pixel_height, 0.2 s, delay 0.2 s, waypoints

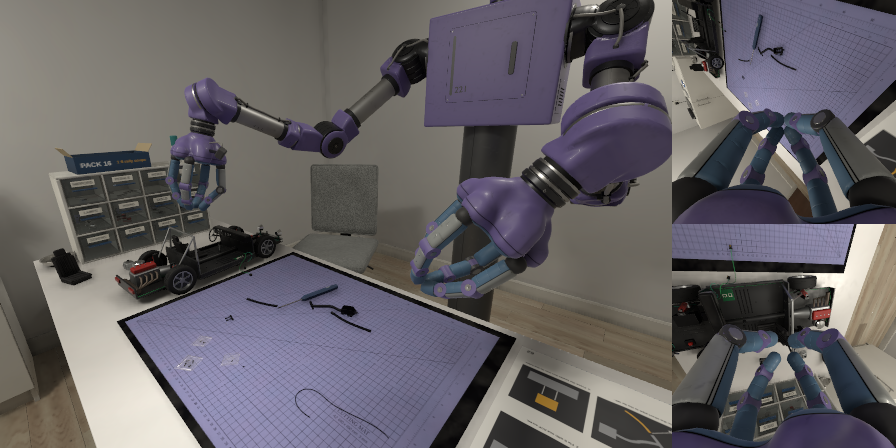R -387 189 803, -23 96 -15, -97 -24 -3, 27, tips 0 -26 178, 22 0 178, 0 21 178, -20 0 178. L 130 219 414, -62 74 25, 76 47 45, 8, tips 0 14 179, 13 0 179, 0 -14 178, -13 0 179. Camera 390, -1 31 95, 100 3 0

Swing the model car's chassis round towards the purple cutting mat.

R187206194500494503498t500500500i500500501m500501501r499500501 L427275171499500500501t500500501i500500500m500500500r500500500
